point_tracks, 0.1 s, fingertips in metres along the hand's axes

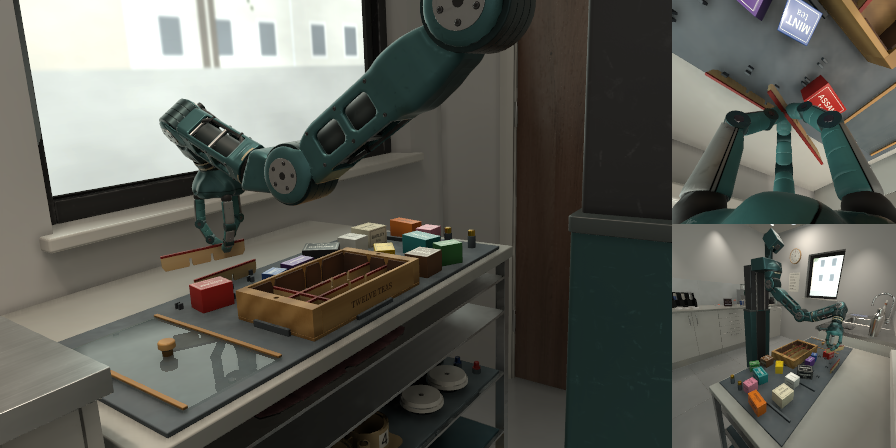R -213 36 1118, 5 97 23, -52 22 -82, 0, tips 0 -6 150, 10 6 153, -6 3 151. Base. Camera 381, -6 -97 -22
0: (217.4, 179.7, 1.091)
1: (226.7, 240.8, 1.127)
2: (219.6, 243.4, 1.110)
3 thumb: (0.000, -0.006, 0.150)
4 index: (0.010, 0.006, 0.153)
5 middle: (-0.006, 0.003, 0.151)
base: (0.000, 0.000, 0.000)

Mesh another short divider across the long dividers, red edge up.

0: (222.8, 179.0, 1.092)
1: (239.8, 238.3, 1.138)
2: (215.5, 244.0, 1.105)
3 thumb: (0.000, 0.017, 0.134)
4 index: (-0.026, -0.015, 0.121)
5 middle: (0.025, -0.015, 0.122)
